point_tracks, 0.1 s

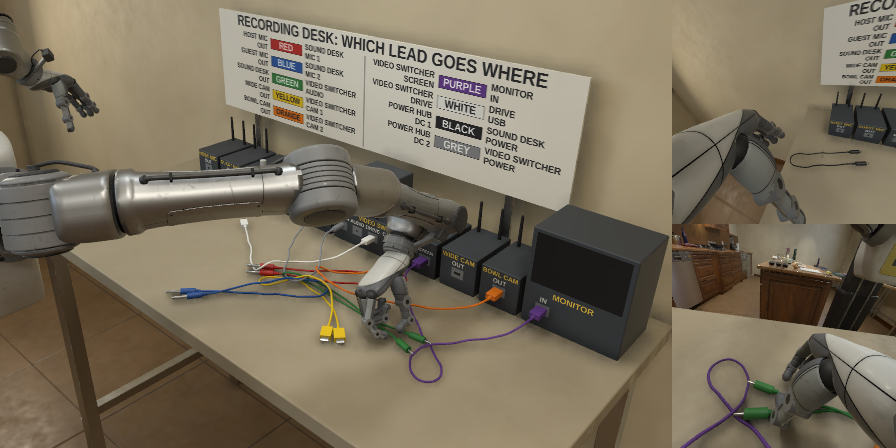R 102 199 1225, 22 97 8, -86 23 -46, 10, tips 17 32 122, 18 69 124, 7 47 80, -11 43 71. L -615 -259 1640, 42 82 39, -6 46 -89, 104, tips 9 10 133, 25 -112 135, 6 -113 135, -11 -113 131. Base. Camera 1609, 0 -89 -45
0: (377.5, 269.0, 1.215)
1: (398.1, 330.5, 1.232)
2: (384.6, 335.6, 1.218)
3: (0.017, 0.032, 0.122)
4: (0.018, 0.069, 0.124)
5: (0.007, 0.047, 0.080)
6: (-0.011, 0.043, 0.071)
10: (52.6, 71.7, 1.593)
11: (71.3, 124.8, 1.585)
12: (91.1, 108.7, 1.695)
13: (0.009, 0.010, 0.133)
14: (0.025, -0.112, 0.135)
15: (0.006, -0.113, 0.135)
16: (-0.011, -0.113, 0.131)
base: (0.000, 0.000, 0.000)

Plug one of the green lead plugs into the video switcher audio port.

0: (380.1, 275.9, 1.212)
1: (401.0, 337.3, 1.230)
2: (387.0, 342.7, 1.215)
3: (0.017, 0.031, 0.123)
4: (0.018, 0.070, 0.124)
5: (0.007, 0.047, 0.081)
10: (52.6, 71.6, 1.593)
11: (71.3, 124.7, 1.585)
12: (91.2, 108.7, 1.695)
